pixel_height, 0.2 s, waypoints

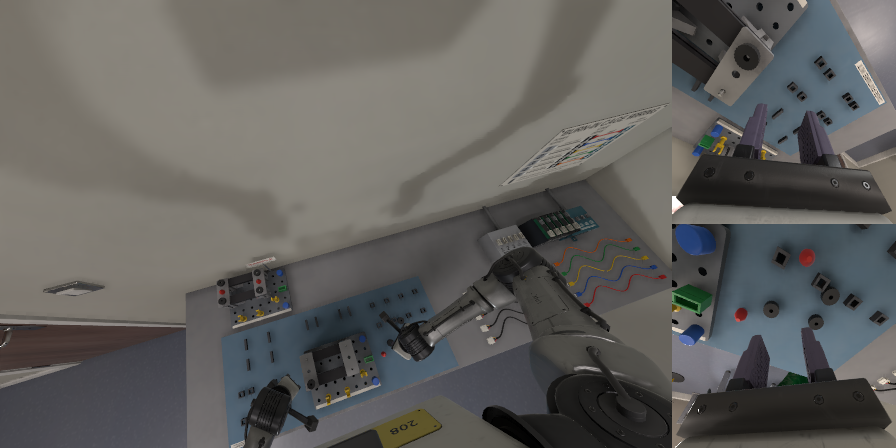R 229 894 -29, 0 100 0, 58 0 82, 40. L -147 817 -164, 1 100 0, -63 0 -78, 38. Base. Camera 1010, 0 90 43, 100 0 0

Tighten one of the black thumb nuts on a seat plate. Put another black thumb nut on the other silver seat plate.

R409333092500489500500 L292389191500480501500 B500500500
